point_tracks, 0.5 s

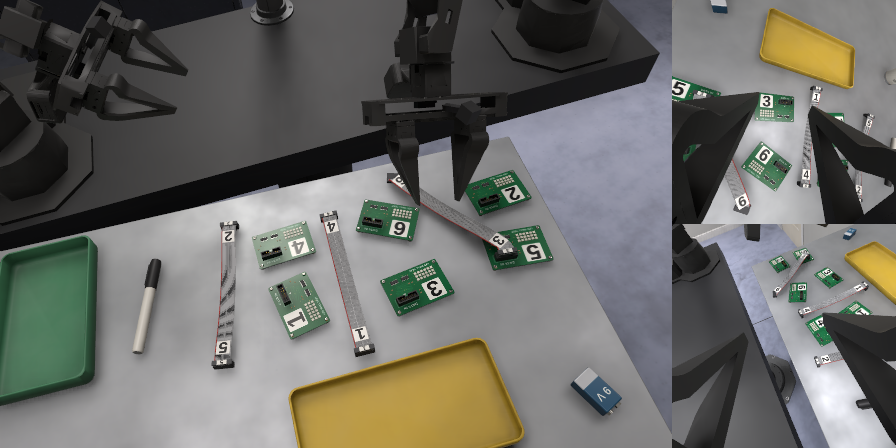R -192 -156 620, 86 32 39, -2 80 -60, 66. L 110 -36 589, 6 97 25, -98 11 -18, 44. Camera 630, -9 -55 -83
0: (59.5, 41.6, 0.574)
1: (177.1, 65.1, 0.646)
2: (161.7, 113.0, 0.594)
10: (433.7, 77.7, 0.559)
11: (407.6, 193.3, 0.583)
12: (462.5, 187.6, 0.595)

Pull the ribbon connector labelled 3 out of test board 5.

0: (59.6, 41.7, 0.574)
1: (177.1, 65.1, 0.646)
2: (161.8, 113.1, 0.594)
10: (381.2, 169.6, 0.606)
11: (381.5, 272.9, 0.638)
12: (430.5, 255.0, 0.646)
